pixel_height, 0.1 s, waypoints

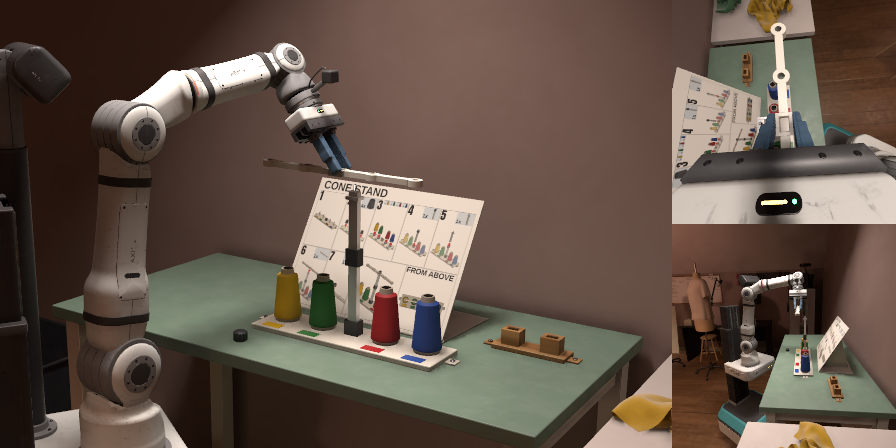R 8 299 1751, 49 80 -33, -56 0 -83, 24. Base. Camera 655, 0 23 97, 100 -1 0

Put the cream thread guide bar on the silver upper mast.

R346169348500501499477 B499500500
